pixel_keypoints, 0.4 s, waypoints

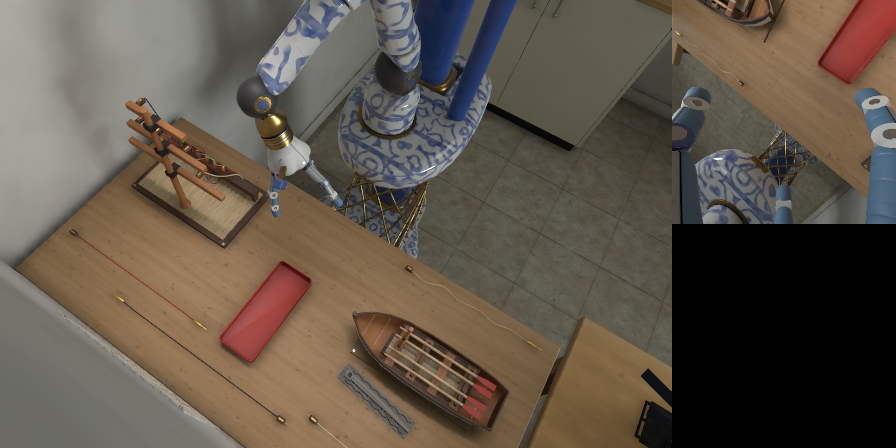R -61 -67 1032, 33 64 69, -77 -24 59, 142, tips 0 -82 147, 70 40 147, -70 40 147. Base. Camera 1152, 6 -47 -88

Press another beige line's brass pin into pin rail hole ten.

R451392501500465503447444499t500510500i495497500m505497500 B500500500
